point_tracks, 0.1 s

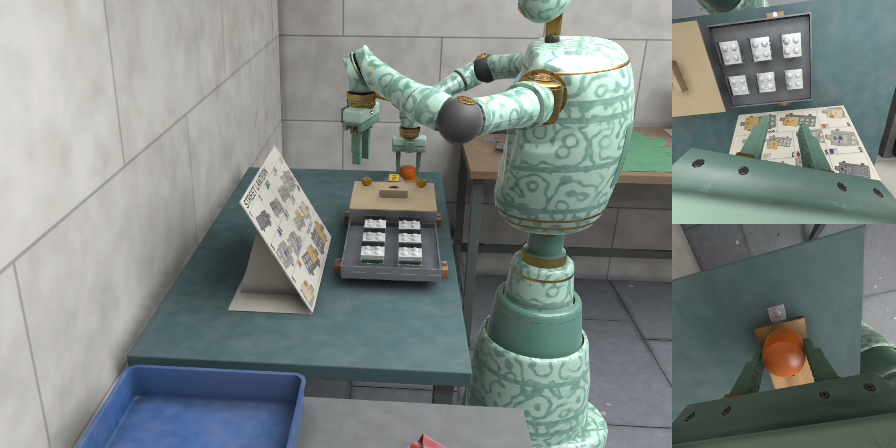R 242 -179 2361, -1 92 38, 100 4 -8, 53. L 59 -159 1640, 0 92 39, -41 36 -84, 40. Base. Camera 792, 0 -92 -39
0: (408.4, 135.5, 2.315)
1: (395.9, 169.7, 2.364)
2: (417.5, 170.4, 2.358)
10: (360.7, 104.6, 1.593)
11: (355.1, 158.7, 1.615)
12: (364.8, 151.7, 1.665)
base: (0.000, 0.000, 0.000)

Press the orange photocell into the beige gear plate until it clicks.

0: (409.0, 126.7, 2.303)
1: (397.8, 161.3, 2.352)
2: (416.6, 162.0, 2.347)
10: (360.6, 104.6, 1.593)
11: (355.1, 158.7, 1.615)
12: (364.8, 151.7, 1.665)
